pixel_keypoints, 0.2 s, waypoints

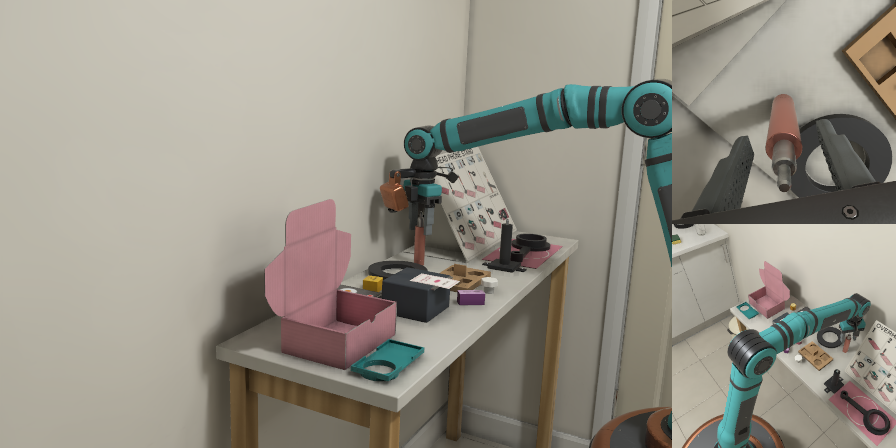R 222 10 1905, -1 97 23, 47 21 -86, 55. Camera 558, 2 -97 -24

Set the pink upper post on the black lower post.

R585446502574508504592518500
